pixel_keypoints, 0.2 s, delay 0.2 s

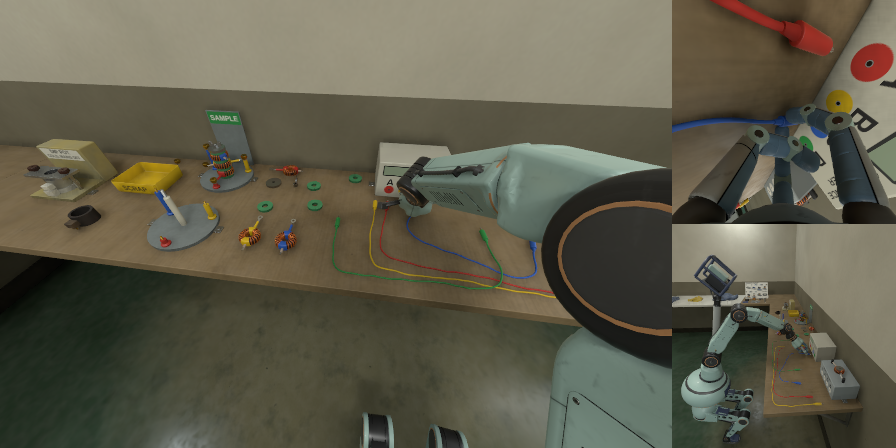R 242 -53 692, 28 13 95, 33 -94 3, 20, tips 0 28 100, 13 4 142, -12 4 142. Base. Camera 1279, 0 -71 -70

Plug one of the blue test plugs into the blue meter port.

R579459500574485500580461500t500500499i508507502m492506502 B500500500
